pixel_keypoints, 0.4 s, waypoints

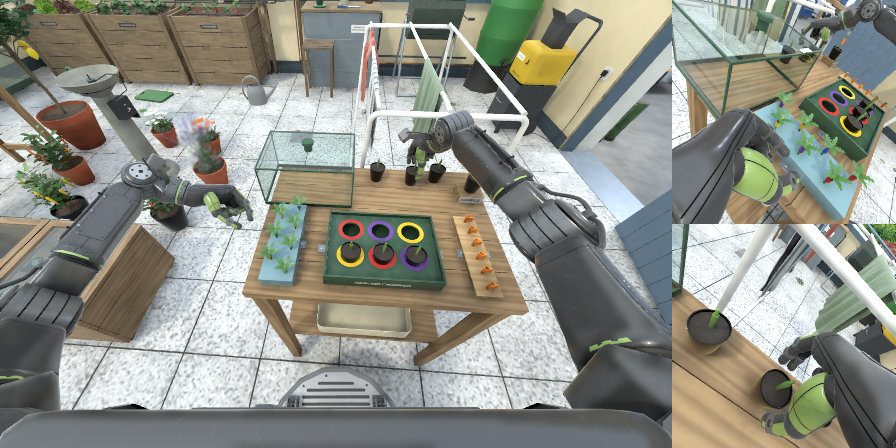R 248 -176 762, 1 62 79, -3 -79 62, 63, tips 15 8 124, 24 86 125, 7 86 125, -10 40 66, -22 39 60. L -227 -8 593, 65 76 8, -57 55 -61, 10, tips 15 -29 124, 16 -64 125, 6 -43 75, -10 -40 66, -21 -39 60. Base. Head 0 52. Camera 549, 0 -62 -79

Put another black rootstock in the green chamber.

R587370518579436510573407518t500500500i499500500m500500500r500500500l500500499 L374437499401499496413488504t500499500i500500501m500500500r500500501l500500501 B500500500 E500500
